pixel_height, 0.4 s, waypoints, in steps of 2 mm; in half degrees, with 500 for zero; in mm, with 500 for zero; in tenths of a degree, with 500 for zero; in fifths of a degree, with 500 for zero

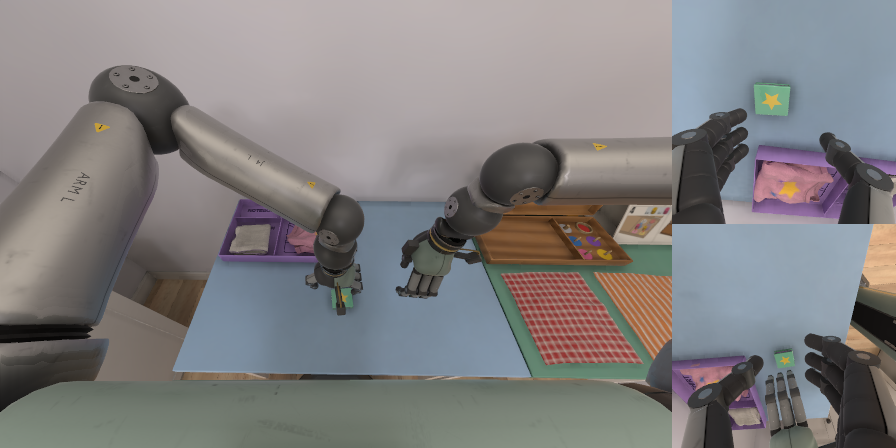R 167 487 228, -18 98 0, -2 0 -100, 47, tips 0 -33 145, 23 32 147, 0 32 146, -23 32 147. L -6 565 243, -2 99 14, -100 -1 -7, 83, tips 0 51 145, 23 -50 147, 0 -50 147, -23 -49 146. Base. Head 0 52. Camera 1451, 0 79 62, 100 0 0

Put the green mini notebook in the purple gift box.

R407275482500500500501t500500500i500500500m500500500r500500500 L340292426499499499501t500501500i500500500m500499500r500500500 B500500500
